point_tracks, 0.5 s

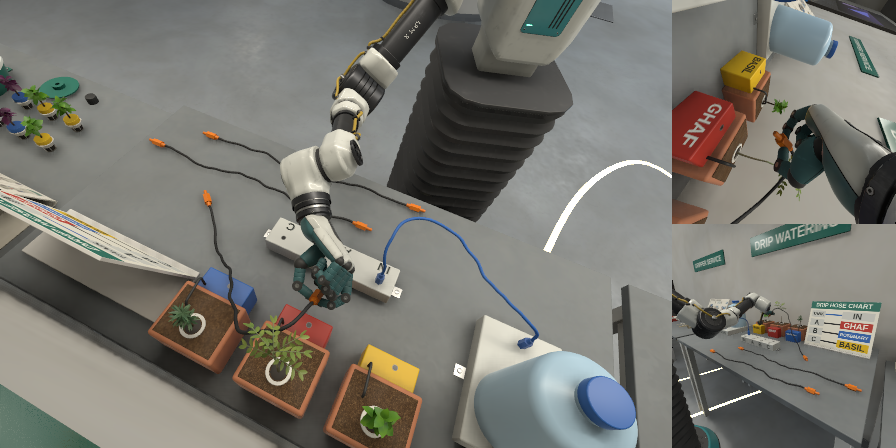R -39 129 520, -42 89 -17, 90 38 -23, 2, tips 18 35 105, 22 59 108, 6 45 63, -10 43 56, -22 42 51. Base. Camera 681, 9 -55 -83
0: (342.2, 236.6, 0.540)
1: (304.4, 301.7, 0.522)
2: (316.7, 307.8, 0.517)
3: (0.018, 0.035, 0.105)
4: (0.022, 0.059, 0.108)
5: (0.006, 0.045, 0.063)
6: (-0.010, 0.043, 0.056)
7: (-0.022, 0.042, 0.051)
base: (0.000, 0.000, 0.000)

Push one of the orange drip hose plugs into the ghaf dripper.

0: (335.2, 252.1, 0.561)
1: (298.3, 315.6, 0.534)
2: (309.3, 321.0, 0.530)
3: (0.019, 0.043, 0.102)
4: (0.020, 0.049, 0.103)
5: (0.007, 0.044, 0.063)
6: (-0.010, 0.042, 0.056)
